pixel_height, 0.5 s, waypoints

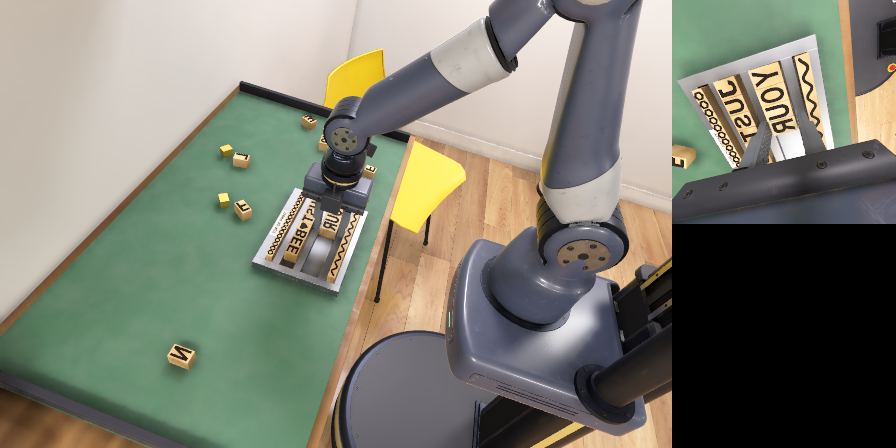R 78 584 532, 0 100 0, 96 0 -29, 36. Base. Camera 627, 11 73 67, 99 -15 0

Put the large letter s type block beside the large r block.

R331192086500525500500 B500500500
